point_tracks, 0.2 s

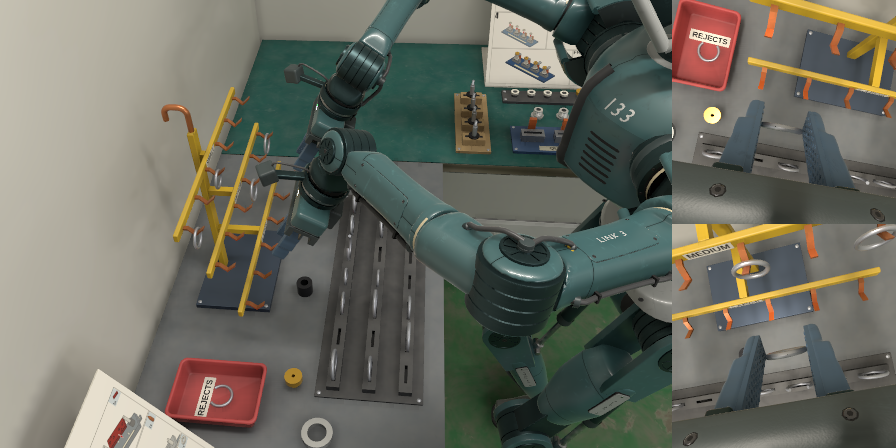R -58 -118 1128, -46 59 66, 10 -71 70, 33. L -81 25 991, -46 57 68, 11 -72 68, 33. Base. Camera 969, -4 -70 -72
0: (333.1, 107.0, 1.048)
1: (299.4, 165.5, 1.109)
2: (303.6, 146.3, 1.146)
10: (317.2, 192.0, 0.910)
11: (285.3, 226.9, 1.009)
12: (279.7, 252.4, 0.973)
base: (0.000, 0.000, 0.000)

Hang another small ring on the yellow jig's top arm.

0: (308.3, 85.0, 1.044)
1: (275.8, 143.7, 1.107)
2: (280.3, 127.4, 1.140)
10: (288.5, 166.7, 0.905)
11: (258.5, 205.5, 1.002)
12: (252.7, 227.4, 0.970)
